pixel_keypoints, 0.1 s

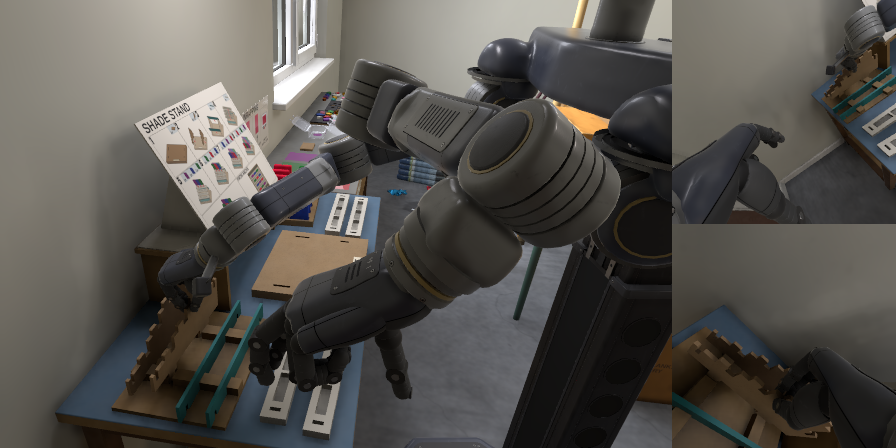R -272 149 804, -6 76 65, -98 -16 9, 0, tips 15 37 124, 20 52 125, 2 52 124, -10 40 63, -19 34 60. L -1 133 383, -5 88 47, 98 12 -13, 96, tips 15 12 123, 23 -106 124, 6 -106 125, -10 -41 66, -21 -39 60. Base. Camera 644, 5 -88 -47

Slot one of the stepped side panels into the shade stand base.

R349535471364608474354605474t504529486i500483492m503488493r500500500l501500500 L505553500t500500500i499500500m500500500r500500500l500501500 B500500500
